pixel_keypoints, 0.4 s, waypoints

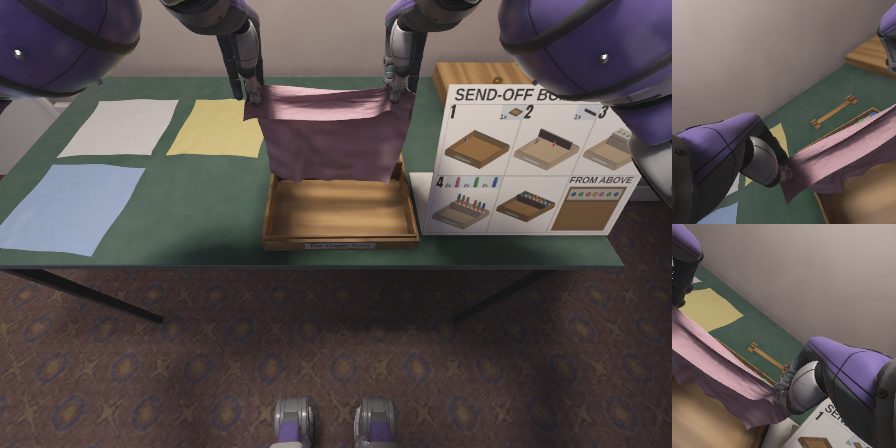R 85 -197 380, 0 53 85, -7 -85 53, 0, tips 15 37 124, 21 49 125, 6 48 125, -13 47 122. L -115 -192 376, 0 53 85, 7 84 -53, 0, tips 13 -39 125, 18 -53 126, 4 -52 125, -13 -47 122. Base. Head 0 58. Camera 1296, 0 -53 -85

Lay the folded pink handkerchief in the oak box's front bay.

R577142501557306498555292504t503527488i498483492m499492496r500500500 L392144501t505470486i501519492m501509495r500499500 B499488500
